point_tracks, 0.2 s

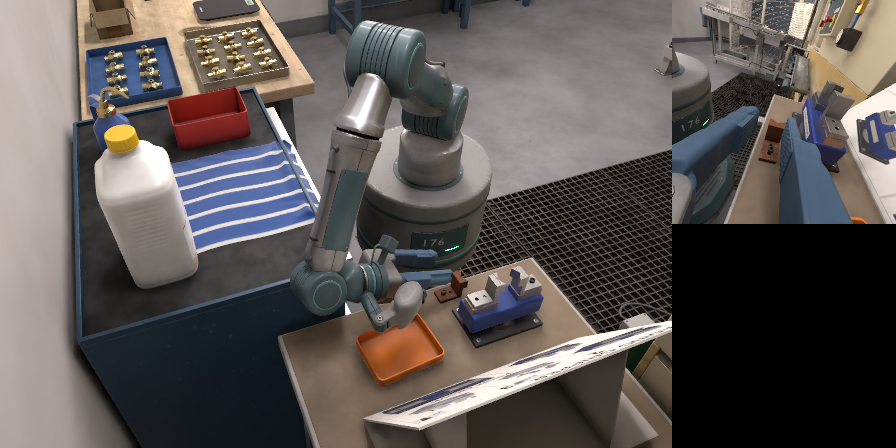R 194 94 998, 90 -3 44, 35 65 -68, 33. Base. Camera 841, -2 -72 -69
0: (384.5, 279.4, 0.946)
1: (434.0, 264.4, 1.016)
2: (447.9, 284.7, 0.980)
base: (0.000, 0.000, 0.000)

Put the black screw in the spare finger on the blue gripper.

0: (387.6, 282.0, 0.953)
1: (436.5, 266.9, 1.023)
2: (450.3, 287.2, 0.987)
